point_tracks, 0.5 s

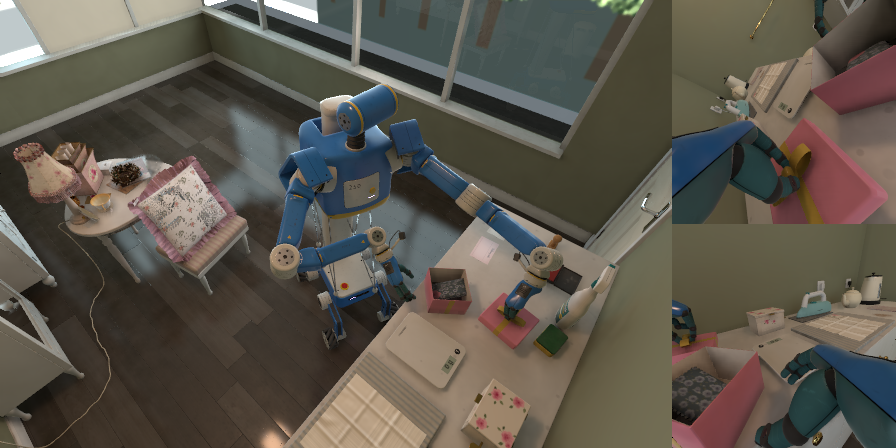R 268 222 1262, 70 52 48, -11 75 -65, 72, tips 15 3 124, 21 90 125, 4 90 125. L 579 300 1169, 14 76 63, 76 -49 42, 3, tips 15 -34 124, 16 -61 125, 6 -44 65. Base. Camera 2028, 0 -66 -75
0: (389.3, 269.8, 1.204)
1: (410.1, 274.4, 1.292)
2: (410.7, 296.8, 1.232)
3: (0.015, 0.003, 0.124)
4: (0.021, 0.090, 0.125)
5: (0.004, 0.090, 0.125)
10: (517.4, 290.5, 1.093)
11: (512.4, 311.8, 1.174)
12: (508.5, 315.9, 1.164)
13: (0.015, -0.034, 0.124)
14: (0.016, -0.061, 0.125)
15: (0.006, -0.044, 0.065)
base: (0.000, 0.000, 0.000)

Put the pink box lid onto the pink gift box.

0: (389.2, 269.7, 1.204)
1: (410.0, 274.3, 1.292)
2: (410.6, 296.7, 1.232)
5: (0.004, 0.091, 0.125)
10: (520.4, 273.8, 1.039)
11: (514.5, 296.7, 1.121)
12: (511.5, 300.7, 1.112)
13: (0.016, -0.044, 0.121)
14: (0.017, -0.051, 0.123)
15: (0.006, -0.044, 0.063)
